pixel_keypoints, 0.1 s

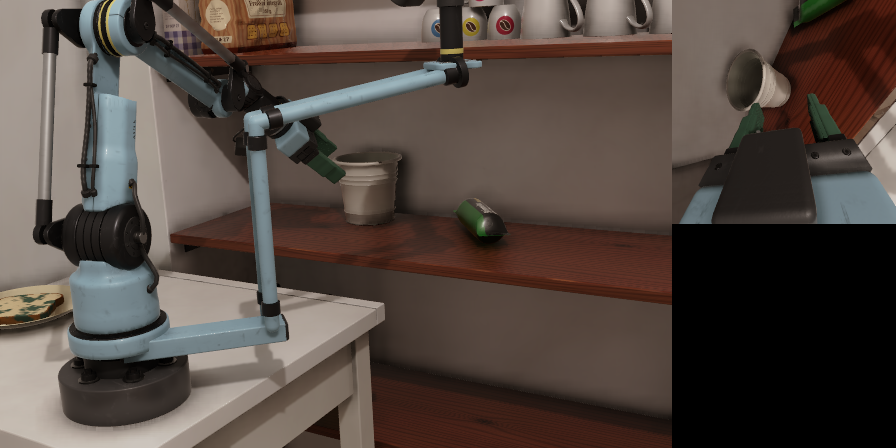R -9 -109 1461, 65 47 60, 20 66 -73, 64. Camera 380, -6 -97 -24

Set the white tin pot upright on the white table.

R459346518500374518515411518
